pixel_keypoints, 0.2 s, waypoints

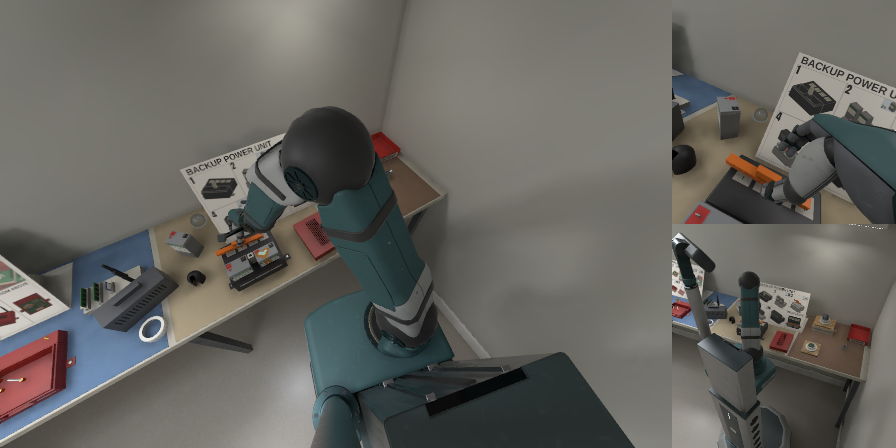R -324 36 728, -36 64 68, -48 -75 45, 53, tips 15 13 125, 21 81 126, 4 81 125. Base. Camera 1570, 0 -55 -84

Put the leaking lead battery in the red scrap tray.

R408478473410532473402502481t500495500i500504500m500504500 B500500500
